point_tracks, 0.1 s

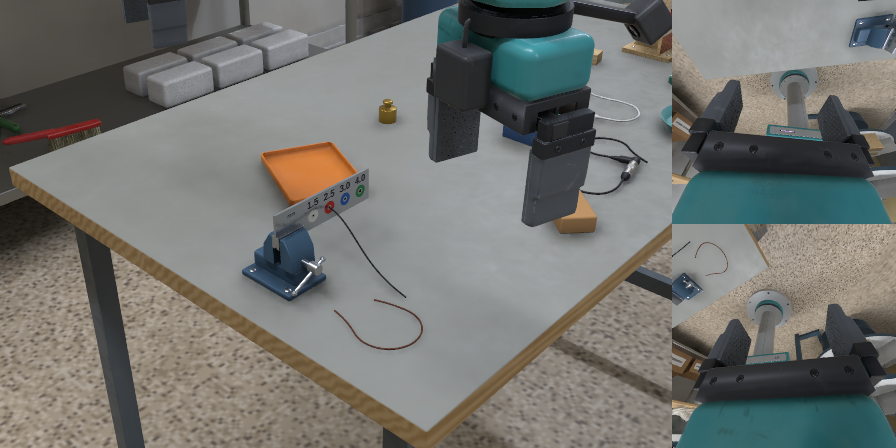R 112 -38 579, 1 86 52, 48 45 -75, 94. L -208 -231 967, 1 86 52, 48 45 -75, 94. Camera 1352, -1 -86 -52
0: (515.8, -6.5, 0.517)
1: (449.4, 136.9, 0.622)
2: (554.7, 203.9, 0.536)
10: (139.1, -88.7, 0.904)
11: (169.6, 35.2, 0.924)
12: (137.3, 8.2, 1.009)

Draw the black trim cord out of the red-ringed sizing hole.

0: (515.8, -6.5, 0.517)
1: (453.8, 139.7, 0.618)
2: (548.8, 200.2, 0.541)
